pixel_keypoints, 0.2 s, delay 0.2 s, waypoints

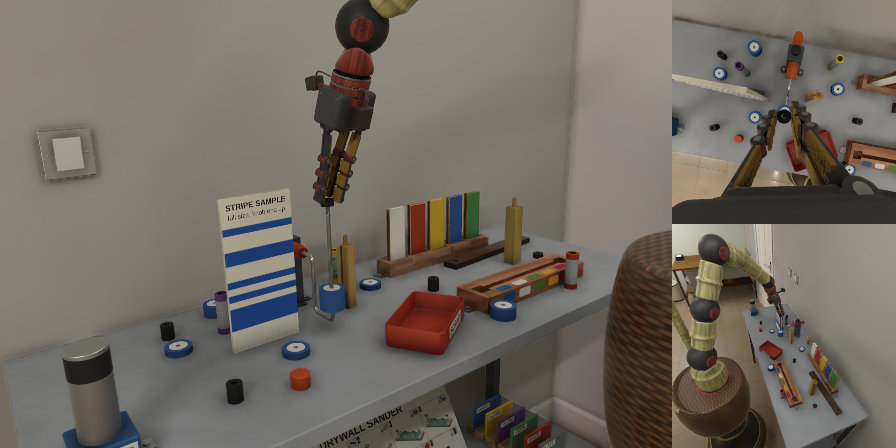R -15 -60 943, -20 87 46, 67 -22 70, 23. Camera 442, -4 -97 -25

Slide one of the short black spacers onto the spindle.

R504361503483460505498454501
